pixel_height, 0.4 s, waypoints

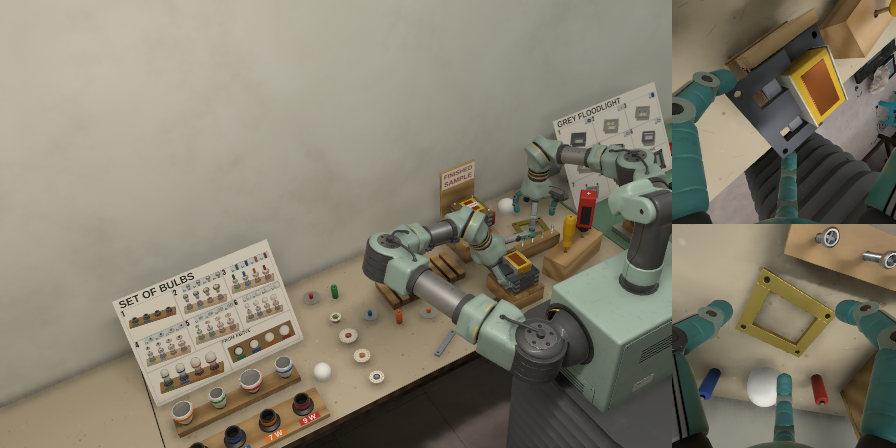R 467 1288 1527, 0 100 0, -98 0 -22, 101, tips 0 -58 147, 50 29 147, -50 29 147. L 313 1216 1242, 45 87 22, 78 -50 38, 136, tips 0 112 126, 53 -23 148, -54 -24 148. Base. Camera 1344, -7 63 77, 99 12 0

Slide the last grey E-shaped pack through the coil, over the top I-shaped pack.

R533215056500500500501t500500500i500500500m500500500 L505264127500500500485t500500500i480504499m520504499 B500500500
